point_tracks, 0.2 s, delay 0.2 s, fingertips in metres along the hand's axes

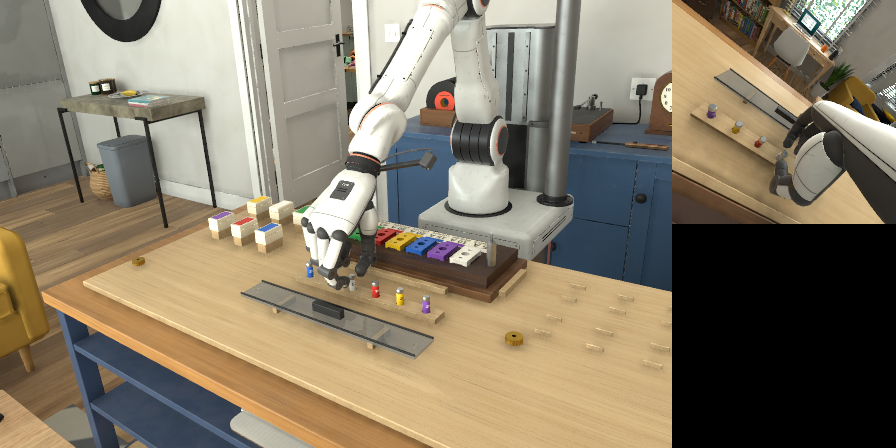R 28 103 1035, 7 92 38, -62 34 -71, 13, tips 24 42 155, 25 91 157, 9 61 106, -14 57 93, -30 56 84. Base. Camera 1358, -7 -93 -37
0: (346.2, 218.2, 0.990)
1: (356.1, 276.8, 1.047)
2: (344.9, 284.4, 1.023)
3 thumb: (0.024, 0.042, 0.155)
4 index: (0.025, 0.091, 0.157)
5 middle: (0.009, 0.061, 0.106)
6 ring: (-0.014, 0.057, 0.093)
7 little: (-0.030, 0.056, 0.084)
base: (0.000, 0.000, 0.000)

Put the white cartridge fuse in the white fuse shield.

0: (346.1, 218.3, 0.990)
1: (354.5, 277.9, 1.044)
2: (346.4, 283.4, 1.026)
3 thumb: (0.024, 0.048, 0.155)
4 index: (0.026, 0.084, 0.157)
5 middle: (0.009, 0.062, 0.105)
6 ring: (-0.014, 0.058, 0.094)
7 little: (-0.030, 0.055, 0.085)
